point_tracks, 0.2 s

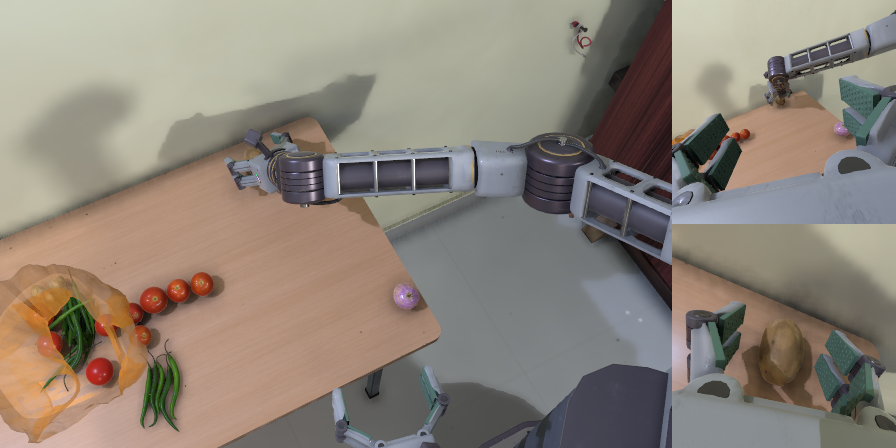R -148 -124 1385, -41 -22 88, 83 -50 27, 88. L 61 215 1001, -26 -82 52, 97 -21 15, 112. Camera 1206, 0 -47 -88
0: (278.0, 166.4, 1.279)
1: (230.9, 170.6, 1.371)
2: (280.2, 143.4, 1.400)
10: (407.5, 470.2, 0.939)
11: (426.2, 370.5, 1.010)
12: (332.8, 394.5, 0.991)

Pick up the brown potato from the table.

0: (276.8, 165.6, 1.286)
1: (229.8, 170.1, 1.377)
2: (278.7, 142.9, 1.406)
10: (407.4, 470.5, 0.939)
11: (426.2, 370.8, 1.010)
12: (332.7, 394.7, 0.991)
